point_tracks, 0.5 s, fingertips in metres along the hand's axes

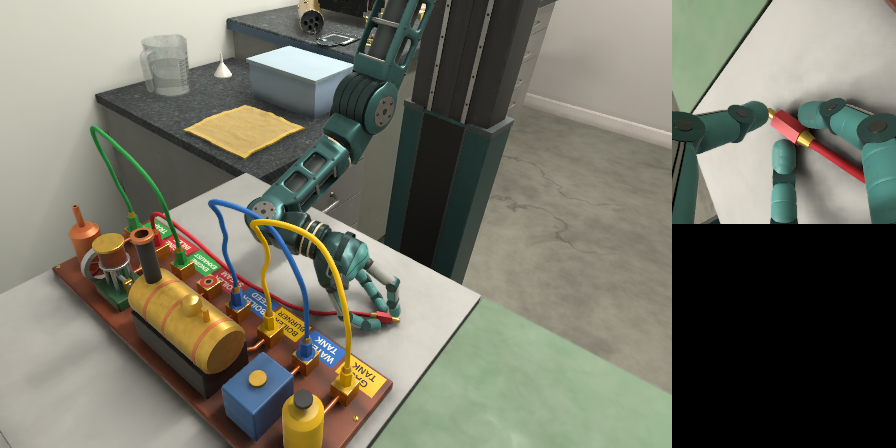R 76 146 739, 60 76 24, -70 35 63, 26, tips 0 -22 152, 18 11 152, -19 11 152. Base. Camera 581, 5 -79 -61
0: (337.7, 257.3, 0.711)
1: (392.0, 308.0, 0.725)
2: (370.7, 314.4, 0.754)
3 thumb: (0.000, -0.022, 0.152)
4 index: (0.018, 0.011, 0.152)
5 middle: (-0.019, 0.011, 0.152)
base: (0.000, 0.000, 0.000)

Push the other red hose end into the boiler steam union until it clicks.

0: (336.8, 260.1, 0.709)
1: (387.8, 310.4, 0.731)
2: (374.5, 314.7, 0.748)
3 thumb: (0.000, -0.011, 0.152)
4 index: (0.010, 0.005, 0.152)
5 middle: (-0.010, 0.005, 0.152)
